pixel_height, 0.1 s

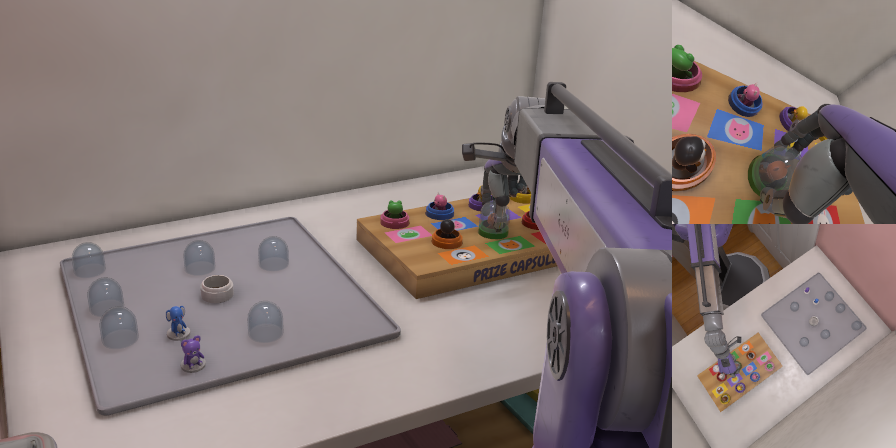R 267 531 1137, 0 100 0, 0 0 100, 42, tips 15 16 122, 24 73 123, 5 73 123, -8 29 64, -17 31 57. Base. Camera 605, 0 43 90, 100 0 0

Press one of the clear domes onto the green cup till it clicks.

R493220064499500500485t504539486i497478495m500478492r499500498l501500501 B500500500
